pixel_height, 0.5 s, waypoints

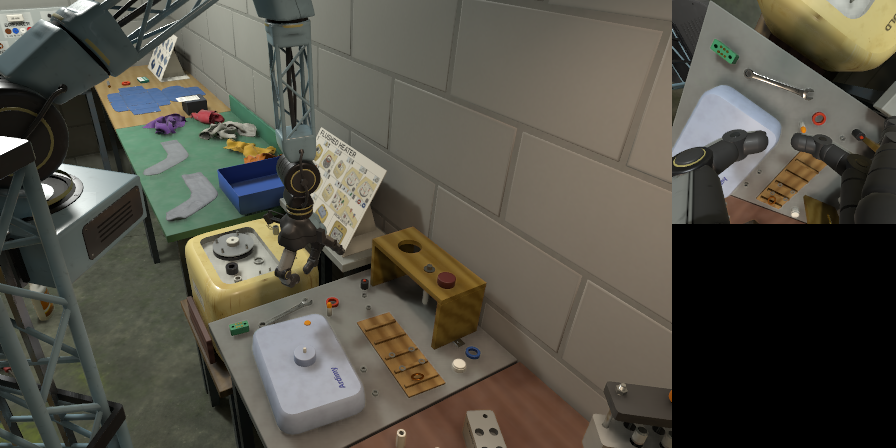R -79 735 967, 0 100 0, 54 -1 84, 26, tips 0 -31 157, 30 125 157, 0 19 160, -30 125 157. Camera 878, 0 52 85, 100 0 0

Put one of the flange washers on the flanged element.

R326290159499536501489t500509501i500500500m500499500r500500500
